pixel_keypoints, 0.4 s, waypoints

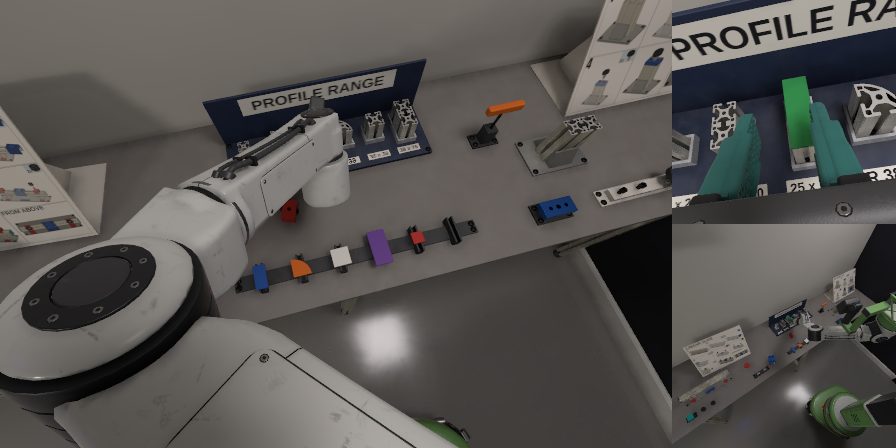R -62 -191 652, -20 -54 82, 97 -23 9, 40. Base. Camera 653, 0 -36 -93

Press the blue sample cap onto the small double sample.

R454506435435461444464452444 B500500500
